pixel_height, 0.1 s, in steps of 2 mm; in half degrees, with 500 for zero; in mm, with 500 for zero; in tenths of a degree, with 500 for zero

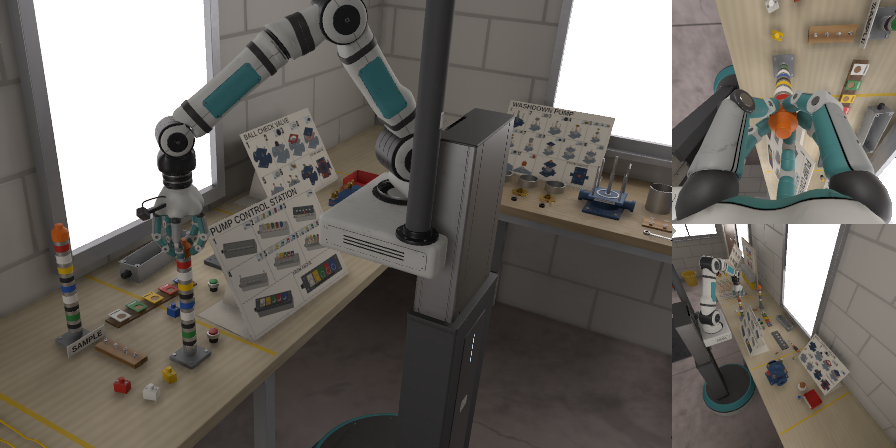R -305 673 1247, 0 100 0, -6 0 100, 27, tips 0 -21 145, 16 -11 145, 17 12 145, -6 21 146, -22 -4 145. Base. Camera 1744, 2 43 90, 100 -4 0

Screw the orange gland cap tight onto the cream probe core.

R182247536500502500485t500507497i493506496m489495495r502488495l511499495 B500500500
